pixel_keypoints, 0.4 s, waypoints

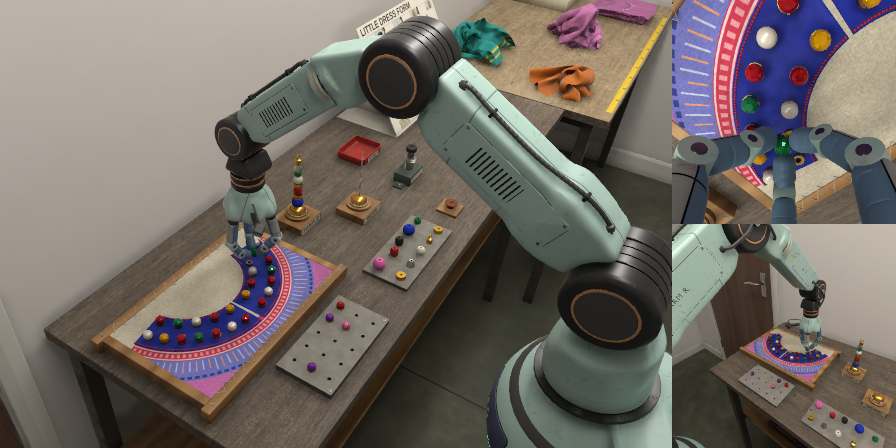R -157 48 1164, -3 79 62, -97 -17 17, 12, tips 0 -15 145, 12 7 144, -12 7 144. Base. Camera 1646, 5 -78 -62

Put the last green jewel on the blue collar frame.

R409457511417535512407531510t500503498i495498498m504498498 B499500500
